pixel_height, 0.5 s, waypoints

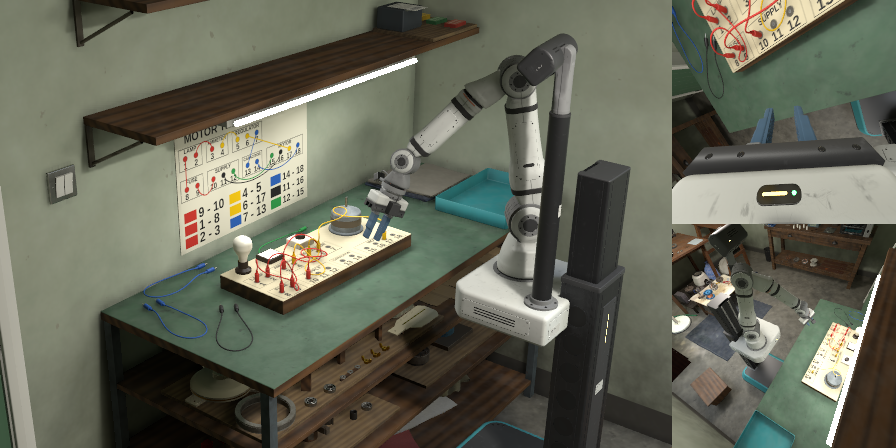R 110 1131 2506, -38 91 -16, 78 41 47, 29. Base. Camera 1337, 0 40 92, 100 -1 0

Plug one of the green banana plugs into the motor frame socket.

R347219199474612532500 B500500500
